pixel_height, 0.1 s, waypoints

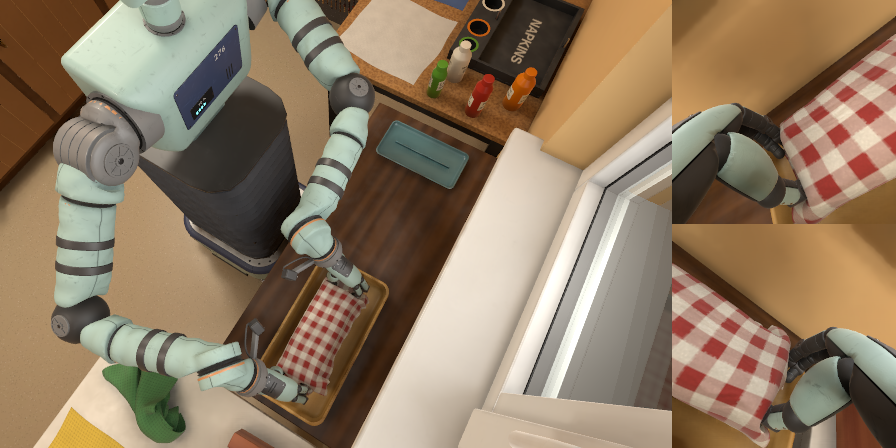R -94 895 -10, 8 99 13, 81 1 -58, 35, tips 13 15 104, 18 63 105, 3 63 105. L 14 897 177, -6 99 -13, -91 0 41, 35, tips 12 -16 104, 18 -63 105, 4 -63 106. Base. Camera 984, -1 94 34, 100 1 0

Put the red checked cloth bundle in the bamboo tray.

R293375090500499499498t506500500i504498499m500501500 L341289090499502501501t510501500i504502500m500500501 B500500500
